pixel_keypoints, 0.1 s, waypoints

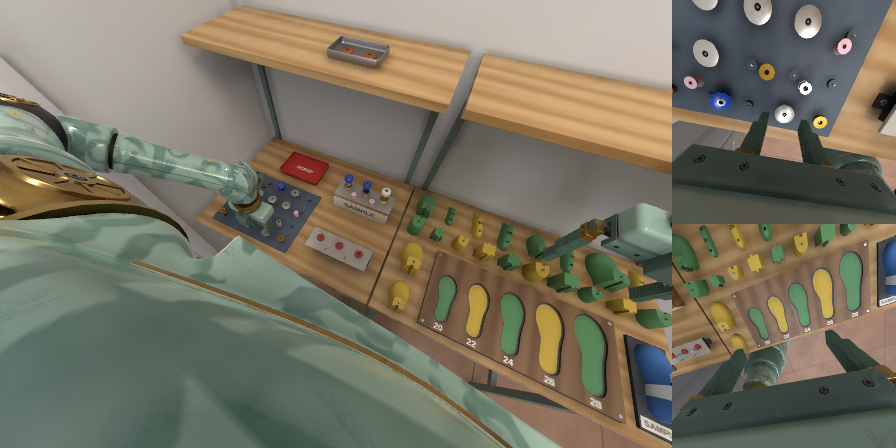R 402 75 349, 0 51 86, 84 46 -27, 110. L -222 10 678, 0 51 86, 90 38 -23, 41. Base. Head 32 59. Camera 631, 0 -51 -86

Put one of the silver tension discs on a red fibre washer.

R859518500 L416475527437513524420502523 B500500500 E499499
